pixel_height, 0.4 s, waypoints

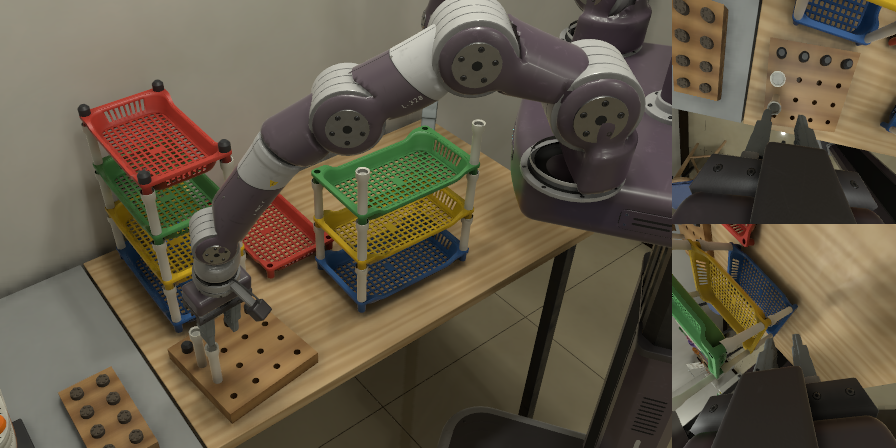R 178 848 1325, -12 79 -60, 14 61 78, 25. L -203 885 802, -10 99 13, 77 -1 64, 34. Base. Camera 1037, -1 64 77, 100 2 0

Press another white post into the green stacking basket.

R427127189500500500500 L211338136501496502500 B500500500
